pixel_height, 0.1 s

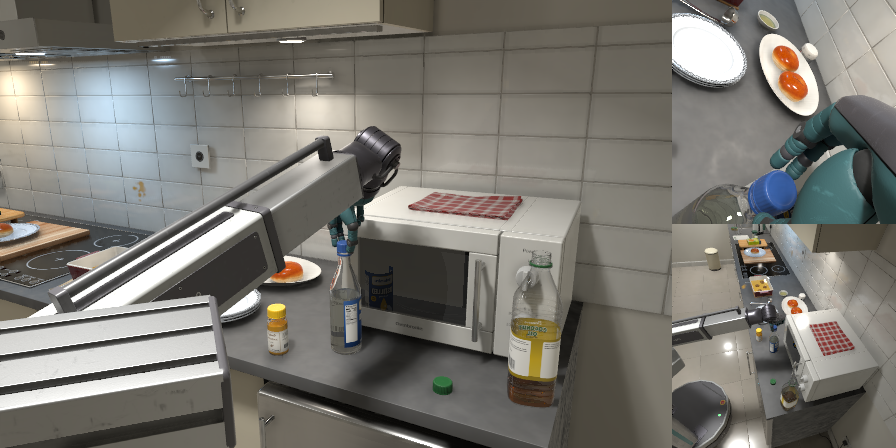R 9 328 1035, 1 100 1, -43 0 90, 37, tips 15 21 122, 23 73 123, 6 73 123, -8 30 73, -18 31 65. Camera 565, -1 27 96, 100 2 0

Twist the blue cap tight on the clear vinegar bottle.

R343237249t499500500i500500500m500500500r500501503l500500502
